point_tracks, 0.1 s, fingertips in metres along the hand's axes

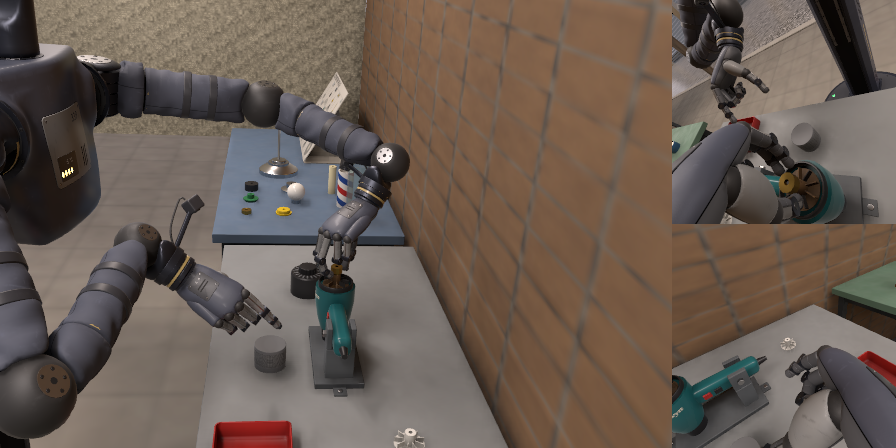R -135 146 1112, 45 48 76, 72 31 -62, 59, tips 15 -4 124, 15 97 126, 6 44 74, -10 40 66, -22 39 60. L 0 81 1260, -6 92 38, 77 -20 61, 28, tips 15 -25 125, 23 -69 126, 7 -68 126, -10 -40 66, -22 -39 59. Camera 735, 5 -92 -39
0: (212.3, 280.8, 1.021)
1: (239.5, 301.5, 1.136)
2: (269.9, 319.7, 1.088)
3 thumb: (0.015, -0.004, 0.124)
4 index: (0.015, 0.097, 0.126)
5 middle: (0.006, 0.044, 0.074)
6 ring: (-0.010, 0.040, 0.066)
7 little: (-0.022, 0.039, 0.060)
10: (338.8, 206.8, 1.215)
11: (344.8, 262.8, 1.275)
12: (325.2, 268.9, 1.245)
13 thumb: (0.015, -0.025, 0.125)
14 index: (0.023, -0.069, 0.126)
15 middle: (0.007, -0.068, 0.126)
16 ring: (-0.010, -0.040, 0.066)
17 little: (-0.022, -0.039, 0.059)

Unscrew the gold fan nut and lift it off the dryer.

0: (212.1, 280.7, 1.021)
1: (239.4, 301.4, 1.136)
2: (269.7, 319.5, 1.088)
3 thumb: (0.015, -0.003, 0.124)
4 index: (0.015, 0.096, 0.125)
6 ring: (-0.010, 0.041, 0.066)
10: (338.2, 206.7, 1.214)
11: (347.2, 265.0, 1.265)
12: (322.3, 266.2, 1.255)
13 thumb: (0.016, -0.025, 0.125)
15 middle: (0.006, -0.068, 0.126)
16 ring: (-0.010, -0.040, 0.065)
17 little: (-0.021, -0.039, 0.059)
